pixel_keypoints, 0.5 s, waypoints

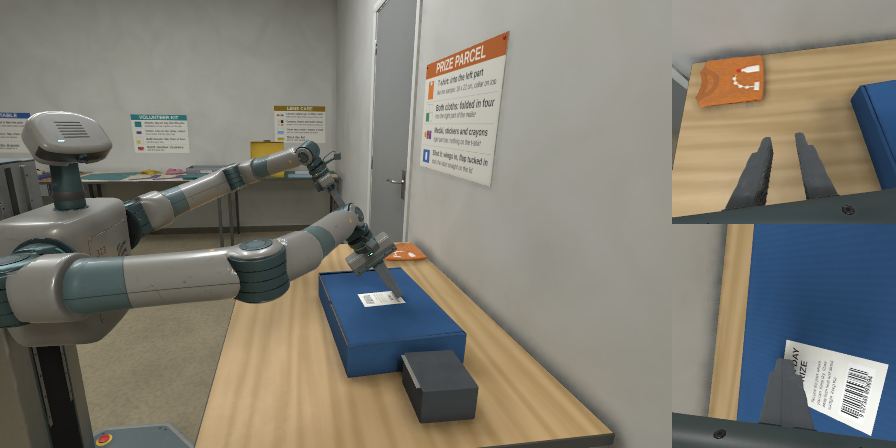R 170 189 1027, 55 78 31, -82 58 0, 0. L 37 -44 1370, 53 79 31, 18 26 -95, 30. Base. Camera 1302, 1 -97 -26

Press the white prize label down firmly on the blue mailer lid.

R554552510579595509572604509 L492441500510483500508479500 B501500500
